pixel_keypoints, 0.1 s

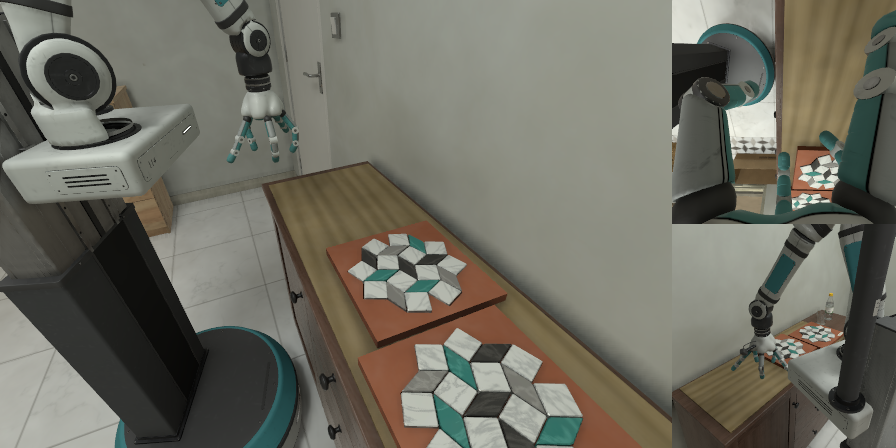R -174 -197 845, 6 82 56, 85 26 -47, 99, tips 0 -57 146, 113 -36 129, 34 47 146, -34 47 146, -105 -34 136. Base. Camera 1315, -6 -82 -57

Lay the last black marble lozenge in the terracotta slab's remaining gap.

done
